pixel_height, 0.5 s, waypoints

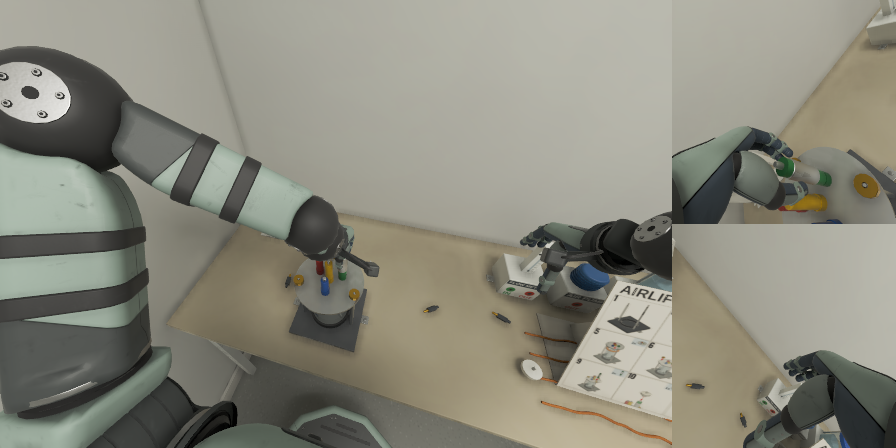R 348 356 238, 0 100 1, 27 -1 96, 81, tips 13 -10 103, 18 89 104, 3 90 105, -11 90 102. L 15 447 316, -1 100 0, -29 0 -96, 33, tips 12 -17 104, 20 -62 105, 5 -62 105, -8 -34 53. Base. Camera 717, 0 73 68, 100 0 0

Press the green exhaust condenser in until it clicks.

R533262361500500500500 L342249293499499501501t500500500i500500500m500500500r500500503 B500500500
